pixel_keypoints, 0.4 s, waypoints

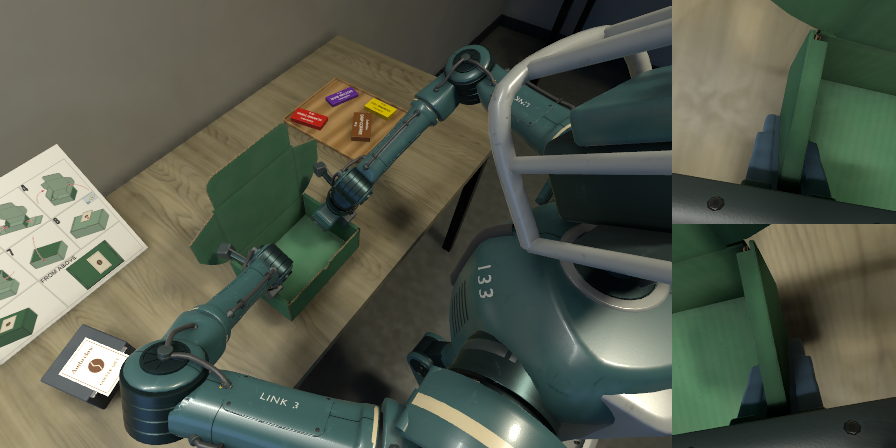R -30 -8 1000, -32 31 89, 62 -64 45, 9. L -178 137 900, -32 31 90, 63 -64 45, 9. Base. Camera 863, -2 -58 -81

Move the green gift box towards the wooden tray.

R503467499484498500489490497 L427575501422587499415597503 B510444521
